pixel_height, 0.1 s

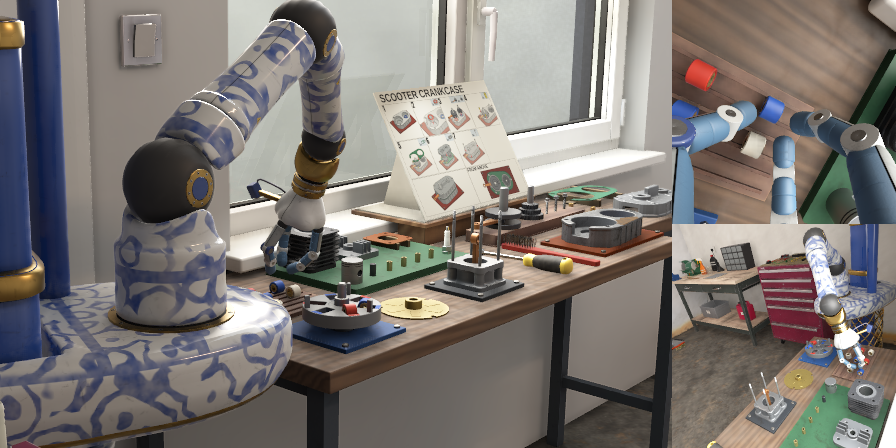R -86 511 1931, -27 93 24, 67 0 75, 24, tips 0 -32 146, 12 7 147, -12 7 146. Base. Camera 567, 0 22 98, 100 -1 0

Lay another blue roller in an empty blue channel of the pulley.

R284262056500500500501t500499501i501500500m500500500 B500500500
